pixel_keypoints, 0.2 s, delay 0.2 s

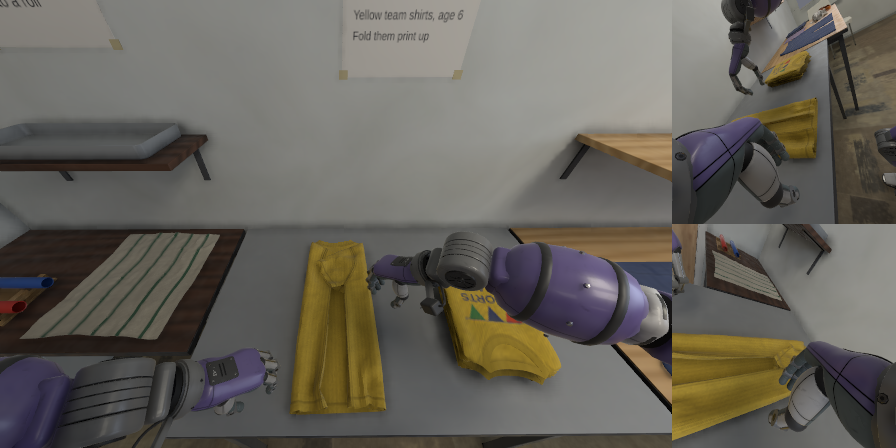R 112 165 517, 0 77 64, -71 -45 54, 38, tips 15 20 125, 21 73 125, 4 73 125, -12 73 122. L -147 307 402, 0 77 64, -82 37 -44, 38, tips 15 -20 125, 21 -73 126, 5 -73 125, -13 -73 122. Base. Head 0 40. Camera 582, 0 -77 -64

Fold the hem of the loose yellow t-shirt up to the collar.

R555567481558631478535603489t500499500i500501500m500502501r500502500 L405718518405772509439732519t500501500i500498500m499499500r500498500 B500500500
